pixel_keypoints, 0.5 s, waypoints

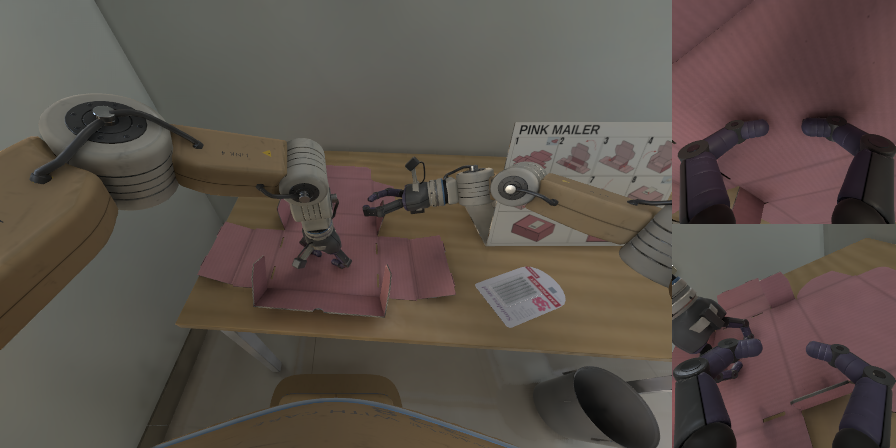R 72 -49 567, -90 11 42, 33 -46 82, 42, tips 0 -29 130, 0 29 131. L -22 93 589, 9 56 82, -86 -37 35, 30, tips 0 25 125, 0 -22 126. Base. Head 0 49. Camera 504, 0 -65 -76

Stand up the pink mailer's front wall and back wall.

R569472607520485611529474612t500500500i500500500 L484520512481550512501564505t500505505i500495504 B500500500 E500500
